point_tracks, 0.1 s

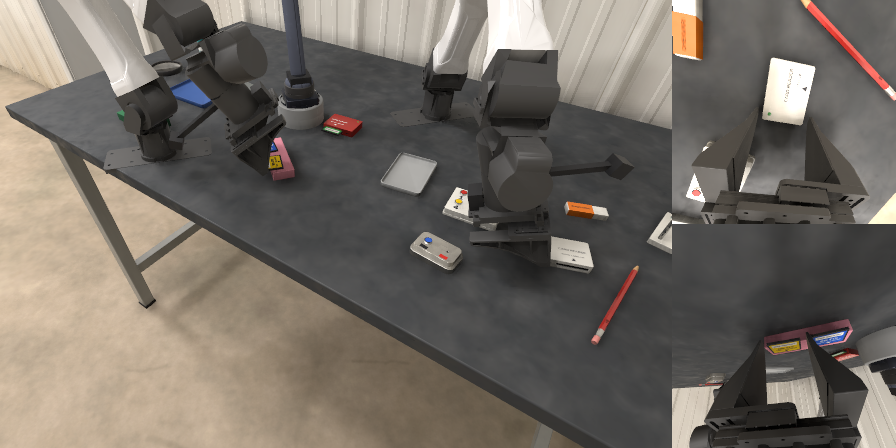R -139 -114 728, 51 53 68, -24 -67 70, 55. L 305 30 589, 32 74 58, -28 67 -69, 64. Camera 442, 0 -73 -68
0: (211.3, 113.0, 0.647)
1: (261.0, 172.1, 0.702)
2: (256.5, 149.0, 0.755)
10: (540.4, 177.2, 0.519)
11: (544.6, 264.3, 0.560)
12: (540.1, 224.3, 0.618)

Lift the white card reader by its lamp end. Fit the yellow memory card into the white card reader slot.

0: (212.9, 114.8, 0.649)
1: (262.3, 173.5, 0.704)
2: (257.7, 150.5, 0.757)
10: (539.4, 179.0, 0.521)
11: (543.7, 265.8, 0.562)
12: (539.3, 225.7, 0.620)
